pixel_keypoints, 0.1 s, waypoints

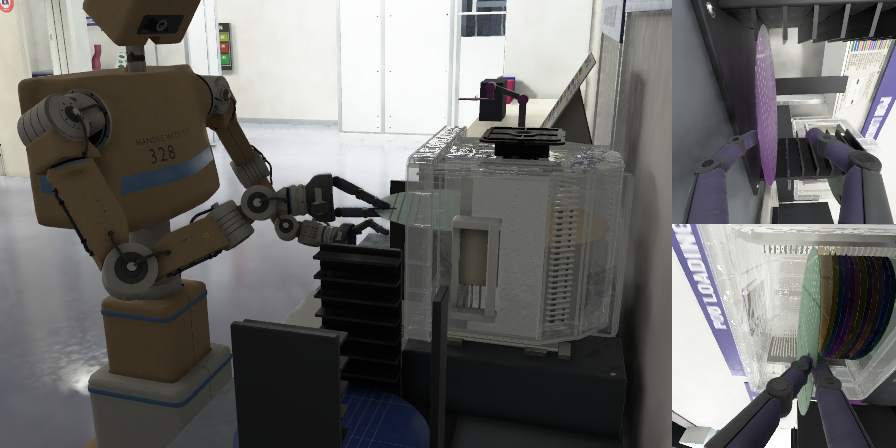R 91 -58 1274, 100 -8 2, 7 95 29, 0, tips 0 26 142, 0 37 158. L 130 56 1819, 86 12 -49, -3 -96 -28, 53, tips 0 35 146, 0 -35 147. Base. Camera 1455, -2 -96 -29

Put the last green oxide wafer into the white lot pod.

R494461495556446496557461496t500536459i500438482 L511521498550508498549552499t500500500i500500500 B500499500
